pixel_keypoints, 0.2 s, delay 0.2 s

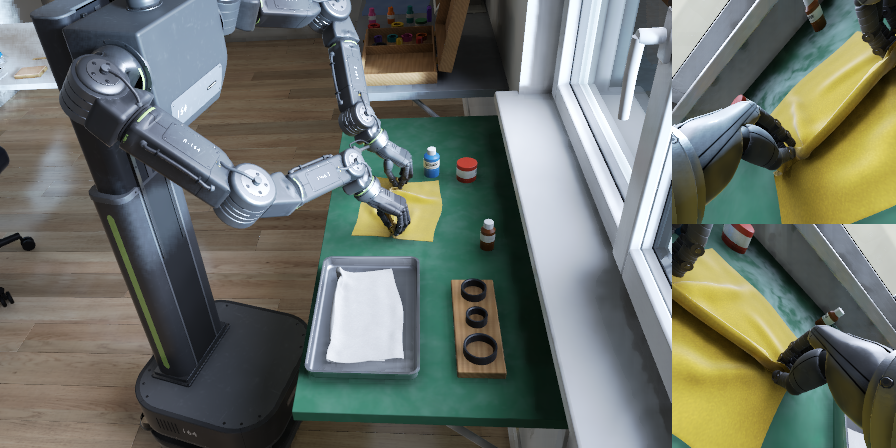R 135 7 1440, 11 79 60, 99 -3 -13, 2, tips 14 32 103, 18 46 105, 3 47 105, -10 44 102, -23 45 92. L 160 -102 1568, 11 79 60, -97 -5 24, 0, tips 13 -32 103, 18 -43 105, 4 -42 104, -11 -39 102, -23 -40 92. Base. Camera 901, -9 -79 -61

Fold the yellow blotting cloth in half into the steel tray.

R554438499553502498559501499t500507498i499493498m500497499r500496500l500498500 L559378500557439500567439499t501492497i499506497m500502499r500500500l500500500 B500500500
